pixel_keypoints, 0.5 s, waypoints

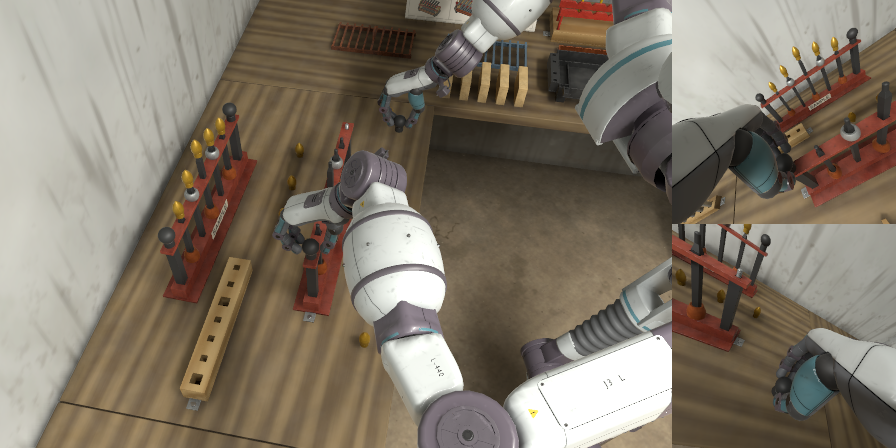R 168 -272 1630, 0 64 77, -92 -31 25, 25, tips 21 35 153, 34 80 154, 9 82 154. L -47 38 1215, 0 64 77, 98 15 -13, 33, tips 21 -31 153, 33 -85 155, 9 -85 155. Camera 1172, 0 -63 -77

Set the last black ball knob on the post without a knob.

R536262414540328419529321420t502517495i499492498m500492497 L473467499486530500463525500t500500500m500500500
